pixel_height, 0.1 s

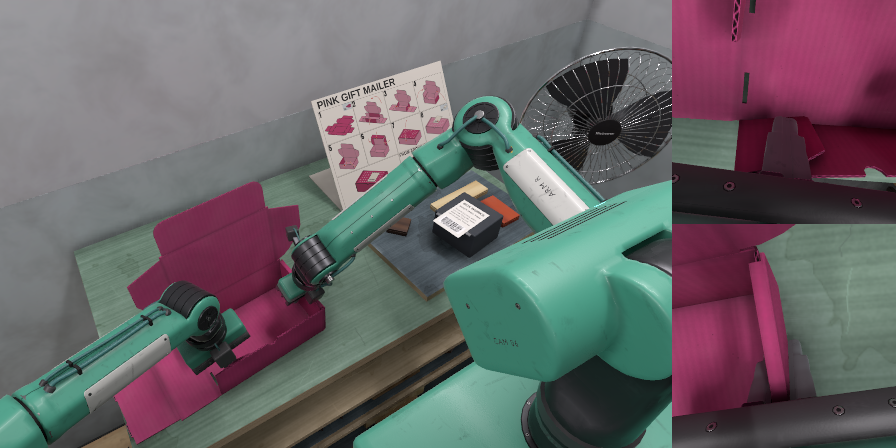R -98 842 670, -24 91 33, 80 0 60, 9. L -213 815 486, 14 98 11, 79 -18 58, 0. Base. Camera 866, -1 68 73, 100 2 0

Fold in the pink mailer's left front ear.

R297294023501501500491 L218344085502500497500 B500500500
